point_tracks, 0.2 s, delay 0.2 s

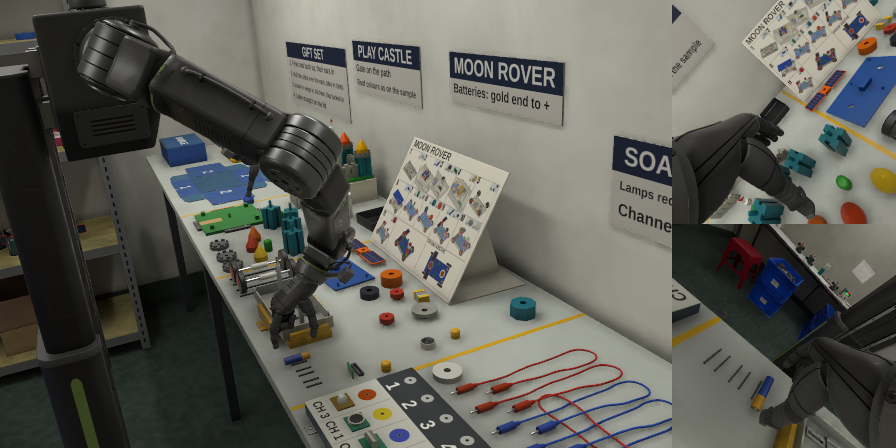R -77 211 1178, 9 93 35, -92 21 -32, 41, tips 12 3 105, 13 76 105, 5 36 62, -8 34 55, -18 33 50. L -183 -88 1688, 9 93 34, -97 15 -16, 81, tips 13 10 103, 18 -89 104, 3 -90 105, -11 -90 102, -24 -88 86. Base. Camera 1451, -9 -93 -35
0: (285.7, 278.1, 1.137)
1: (309.1, 332.2, 1.188)
2: (277.8, 341.0, 1.168)
3: (0.012, 0.003, 0.105)
4: (0.013, 0.076, 0.105)
5: (0.005, 0.036, 0.062)
6: (-0.008, 0.034, 0.055)
7: (-0.018, 0.033, 0.050)
10: (260.2, 145.8, 1.647)
11: (247.3, 192.7, 1.680)
12: (284.8, 187.2, 1.697)
13: (0.013, 0.010, 0.103)
14: (0.018, -0.089, 0.104)
15: (0.003, -0.090, 0.105)
16: (-0.011, -0.090, 0.102)
17: (-0.024, -0.088, 0.086)
base: (0.000, 0.000, 0.000)

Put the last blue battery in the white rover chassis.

0: (286.2, 281.2, 1.139)
1: (309.4, 335.0, 1.190)
2: (278.2, 344.0, 1.170)
3: (0.012, 0.002, 0.105)
4: (0.012, 0.076, 0.105)
10: (260.2, 145.8, 1.647)
11: (247.3, 192.7, 1.680)
12: (284.8, 187.2, 1.696)
